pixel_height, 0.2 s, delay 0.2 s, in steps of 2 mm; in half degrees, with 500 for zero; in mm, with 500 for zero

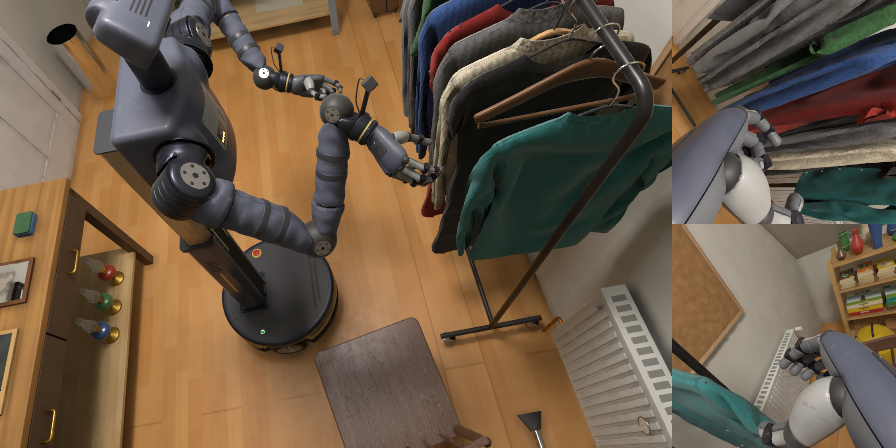R 111 775 566, 87 47 14, 16 0 -99, 62, tips 15 8 124, 21 85 126, 4 85 126, -12 86 122, -27 88 109. L -124 986 976, 73 3 -68, -61 -42 -67, 37, tips 15 -11 113, 15 -83 115, 6 -44 74, -10 -40 66, -21 -39 59. Camera 2151, -10 88 47, 99 12 0

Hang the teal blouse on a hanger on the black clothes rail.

done
